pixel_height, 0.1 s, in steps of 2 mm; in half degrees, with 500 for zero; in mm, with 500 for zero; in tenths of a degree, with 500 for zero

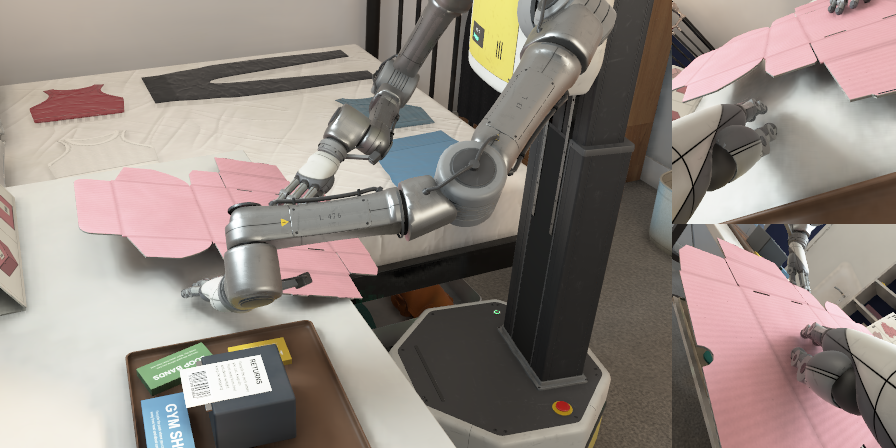R -56 833 1424, -29 93 -22, -41 -32 -85, 40, tips 30 104 101, 29 155 104, 5 166 110, -19 156 105. L -164 808 1006, -4 100 8, 55 9 -83, 40, tips 30 -105 101, 29 -155 104, 5 -166 110, -19 -157 106. Base. Camera 1578, 0 51 86, 100 -1 0

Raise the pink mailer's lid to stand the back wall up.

R305220371502500500511t497488513i500500501m500500500 L224322384502500501501t500501501m500500500r500500500
